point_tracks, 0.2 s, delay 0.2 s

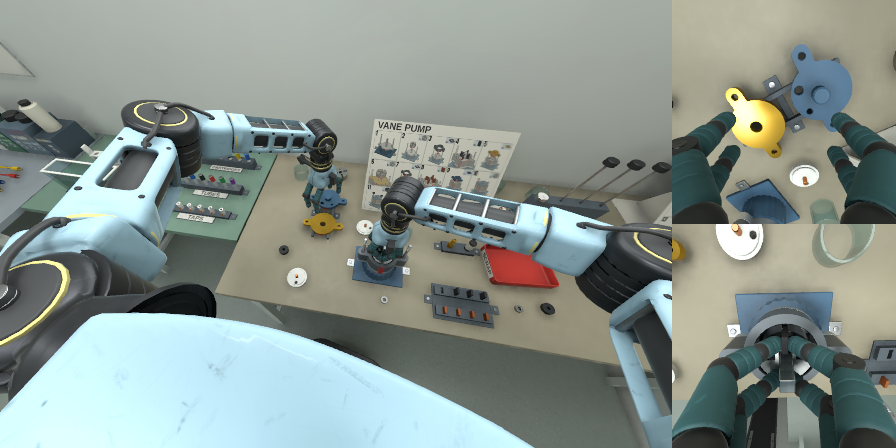R 129 74 611, 1 55 84, 98 14 -11, 2, tips 19 -8 131, 19 10 131, -19 5 131, -19 -8 131. L -39 -87 726, 0 55 84, 63 -65 42, 88, tips 19 52 131, 19 -52 131, -19 -53 131, -19 53 131. Base. Head 21 57. Camera 1442, 0 -55 -84
0: (391.2, 226.8, 0.511)
1: (378.3, 249.6, 0.612)
2: (386.5, 250.9, 0.610)
3: (0.019, -0.008, 0.131)
4: (0.019, 0.010, 0.131)
5: (-0.019, 0.005, 0.131)
6: (-0.019, -0.008, 0.131)
10: (320.9, 168.2, 0.626)
11: (333.5, 186.4, 0.749)
12: (311.6, 206.3, 0.703)
13: (0.019, 0.052, 0.131)
14: (0.019, -0.052, 0.131)
15: (-0.019, -0.053, 0.131)
16: (-0.019, 0.053, 0.131)
base: (0.000, 0.000, 0.000)
head: (0.374, 0.991)

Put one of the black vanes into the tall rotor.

0: (391.3, 226.8, 0.510)
1: (375.4, 249.1, 0.613)
2: (389.5, 251.3, 0.609)
3: (0.019, -0.016, 0.131)
4: (0.019, 0.018, 0.131)
5: (-0.019, 0.014, 0.131)
6: (-0.019, -0.015, 0.131)
10: (321.0, 168.2, 0.626)
11: (333.5, 186.4, 0.749)
12: (311.6, 206.2, 0.703)
